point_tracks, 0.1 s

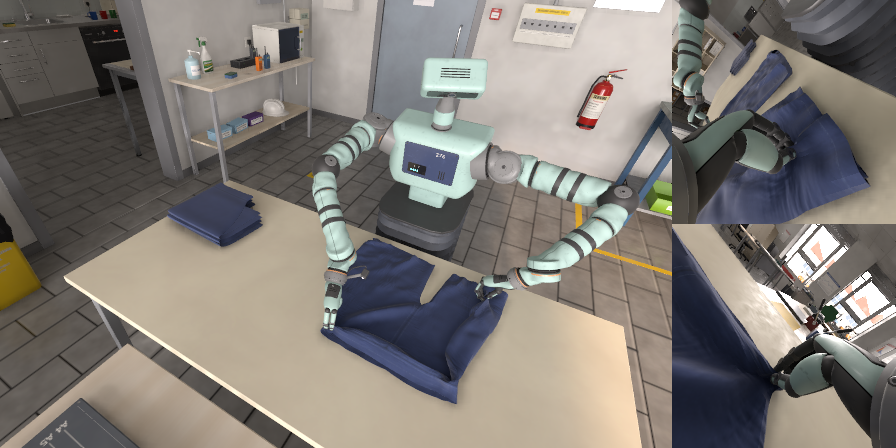R -15 276 943, -11 92 39, -23 35 -91, 0, tips 15 37 103, 18 48 105, 4 44 103. L 461 227 1056, -5 80 60, 92 26 -28, 0, tips 15 -38 102, 19 -48 105, 6 -45 104. Base. Camera 811, 5 -80 -60
0: (334.5, 286.6, 0.897)
1: (330.5, 321.3, 0.952)
2: (328.7, 325.7, 0.934)
3: (0.015, 0.037, 0.103)
4: (0.018, 0.048, 0.105)
5: (0.004, 0.044, 0.103)
10: (497.5, 268.7, 0.984)
11: (488.0, 297.8, 1.053)
12: (481.2, 295.7, 1.059)
13: (0.015, -0.038, 0.102)
14: (0.019, -0.048, 0.105)
15: (0.006, -0.045, 0.104)
base: (0.000, 0.000, 0.000)

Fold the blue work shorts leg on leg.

0: (334.5, 286.6, 0.897)
1: (330.5, 321.2, 0.952)
2: (328.7, 325.7, 0.934)
3: (0.018, 0.067, 0.083)
4: (0.016, 0.024, 0.092)
5: (0.004, 0.035, 0.098)
10: (500.2, 265.7, 0.973)
11: (490.5, 295.3, 1.042)
12: (483.6, 293.2, 1.048)
13: (0.018, -0.067, 0.083)
14: (0.016, -0.026, 0.093)
15: (0.005, -0.035, 0.098)
